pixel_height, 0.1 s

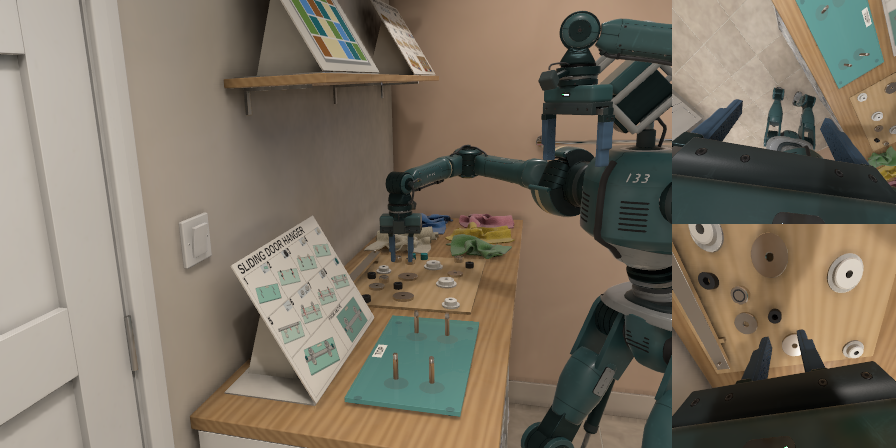R 160 465 1542, 0 100 -1, 97 0 -24, 36. L 411 135 1010, 0 100 0, -40 0 92, 110. Base. Camera 570, -1 23 97, 100 5 0

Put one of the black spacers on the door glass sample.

R396261088500508501500 L573155434
